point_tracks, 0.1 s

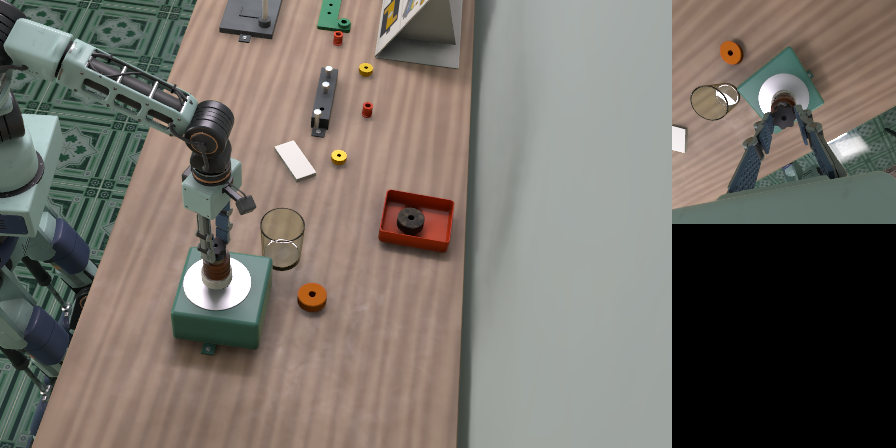R -216 33 1639, -7 65 76, -46 66 -60, 37. Base. Camera 2388, 7 -64 -76
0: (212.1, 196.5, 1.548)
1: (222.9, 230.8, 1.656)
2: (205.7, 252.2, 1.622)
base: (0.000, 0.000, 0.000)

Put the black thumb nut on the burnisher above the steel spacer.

0: (211.9, 196.9, 1.550)
1: (222.4, 233.3, 1.655)
2: (205.9, 250.2, 1.627)
